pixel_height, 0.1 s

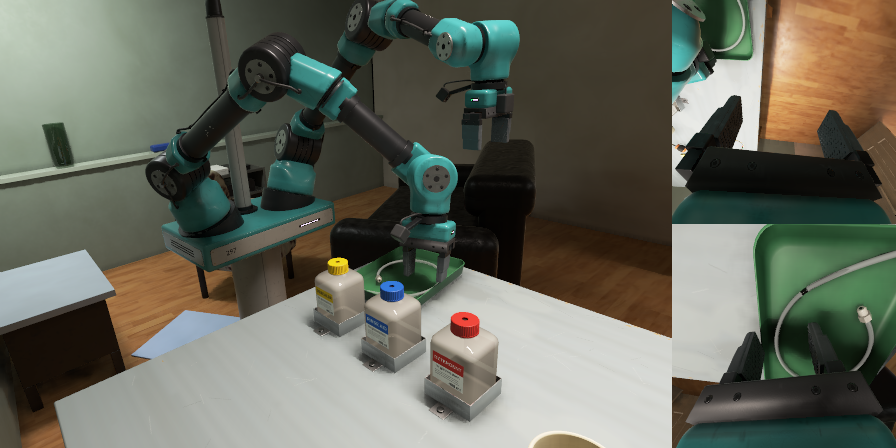R 151 386 762, -9 99 -14, -86 -1 51, 56. L 308 158 902, 0 100 0, 77 0 64, 94. Camera 433, -2 34 94, 100 7 0

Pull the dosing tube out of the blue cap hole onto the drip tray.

R424270048500500500501
